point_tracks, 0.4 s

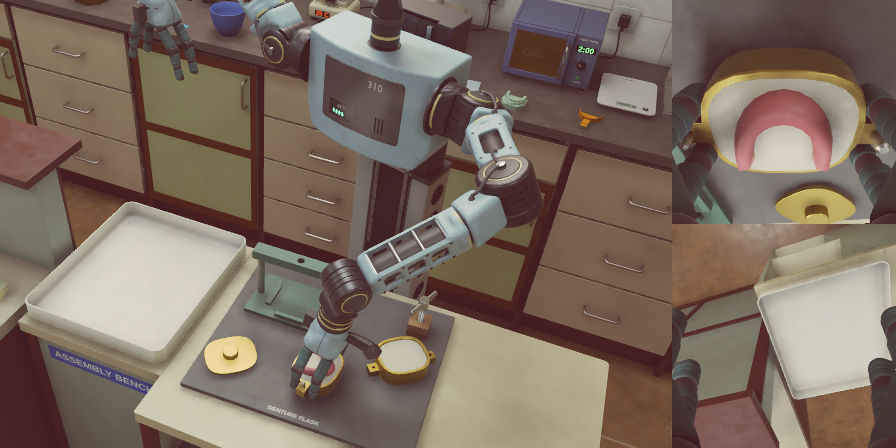R -340 -323 1399, -7 77 63, 80 42 -43, 112, tips 19 -66 131, 19 66 131, -19 66 131, -19 -66 131. L -32 252 1261, -22 70 68, -46 54 -70, 83, tips 19 49 131, 19 -50 132, -19 -50 132, -19 49 132. Base. Camera 1036, 7 -77 -63
0: (156.0, -1.0, 1.323)
1: (139.1, 47.7, 1.427)
2: (185.5, 69.4, 1.371)
3: (0.019, -0.066, 0.131)
4: (0.019, 0.066, 0.131)
5: (-0.019, 0.066, 0.131)
6: (-0.019, -0.066, 0.131)
10: (331.3, 324.8, 1.180)
11: (302.5, 386.3, 1.225)
12: (330.2, 346.3, 1.298)
13: (0.019, 0.049, 0.131)
14: (0.019, -0.050, 0.132)
15: (-0.019, -0.050, 0.132)
16: (-0.019, 0.049, 0.132)
base: (0.000, 0.000, 0.000)

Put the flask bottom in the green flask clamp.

0: (156.6, -1.5, 1.324)
1: (139.5, 47.2, 1.428)
2: (185.9, 69.0, 1.371)
10: (330.9, 279.1, 1.138)
11: (298.0, 331.2, 1.205)
12: (341.2, 312.3, 1.246)
13: (0.019, 0.016, 0.127)
14: (0.019, 0.002, 0.121)
15: (-0.019, 0.001, 0.121)
16: (-0.019, -0.001, 0.121)
